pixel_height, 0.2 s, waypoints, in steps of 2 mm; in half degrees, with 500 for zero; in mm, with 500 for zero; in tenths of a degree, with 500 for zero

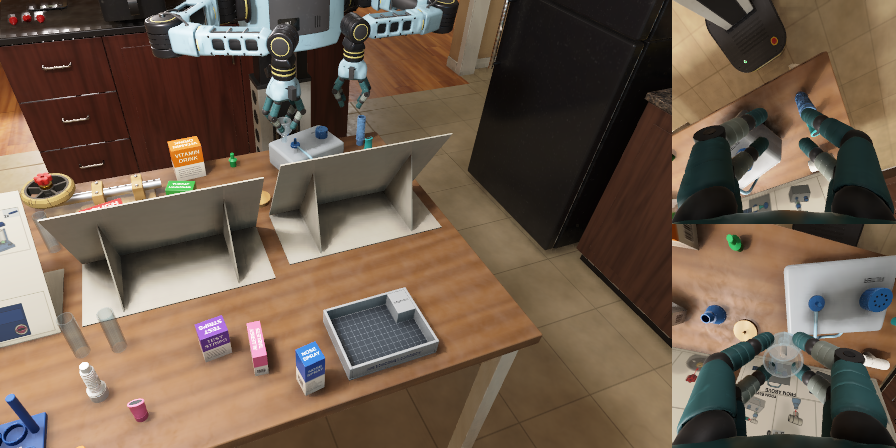R -117 679 1164, -3 100 0, 83 2 56, 18, tips 19 -18 130, 19 17 131, -19 16 130, -19 -17 131. L 69 720 1380, 0 100 0, 99 0 -13, 34, tips 19 25 131, 19 -25 131, -19 -25 131, -19 25 130. Base. Camera 1731, 2 66 75, 100 -3 0

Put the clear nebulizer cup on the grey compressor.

R296117522501496500485t500512495i500479491m500481491r500521491 L350100505500500500501t499501500i500500500m500500500r500500500 B500500500
